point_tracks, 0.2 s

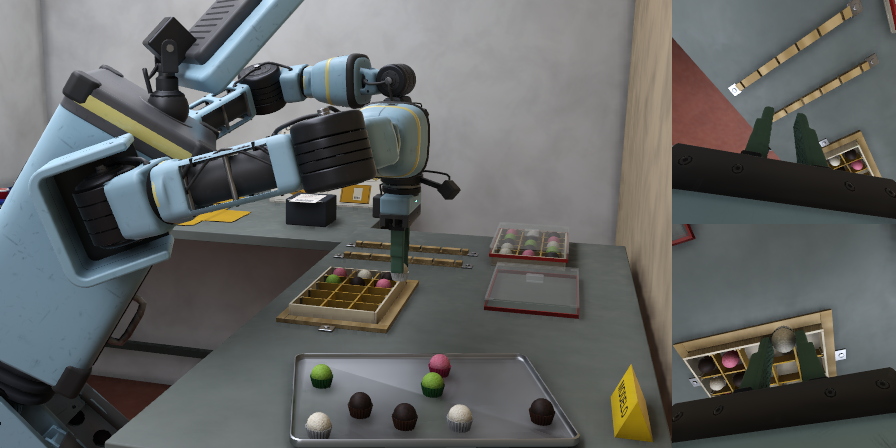R 106 65 1381, -1 98 21, -28 20 -94, 27. L 124 -100 1789, -1 98 22, 48 20 -86, 25. Base. Camera 458, 1 -98 -22
0: (400.5, 191.3, 1.355)
1: (401.5, 258.6, 1.403)
2: (395.7, 265.6, 1.358)
10: (393.9, 121.1, 1.763)
11: (398.0, 178.2, 1.770)
12: (386.7, 175.1, 1.809)
base: (0.000, 0.000, 0.000)

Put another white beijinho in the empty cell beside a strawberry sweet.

0: (387.4, 190.3, 1.403)
1: (388.5, 255.4, 1.450)
2: (382.7, 261.9, 1.407)
10: (393.9, 121.0, 1.763)
11: (398.0, 178.1, 1.770)
12: (386.7, 175.0, 1.809)
